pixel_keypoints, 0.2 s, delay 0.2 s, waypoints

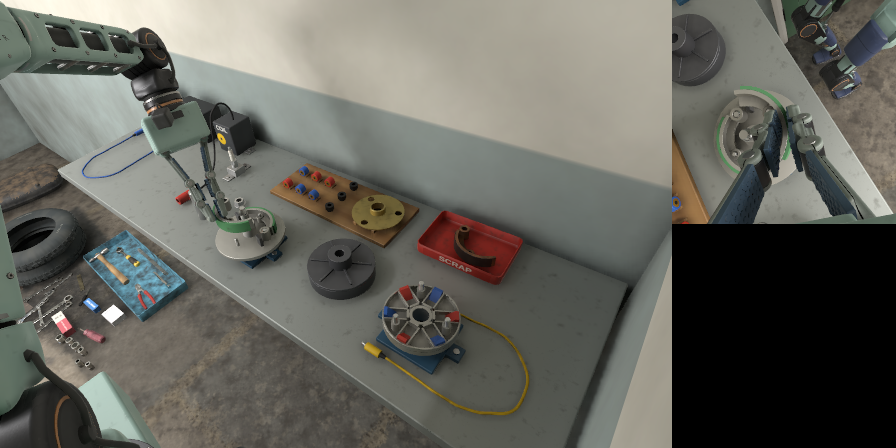R -222 -28 755, 36 90 24, -83 43 -36, 9. Camera 588, -10 -73 -68

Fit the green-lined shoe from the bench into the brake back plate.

R351397518385484516375491520
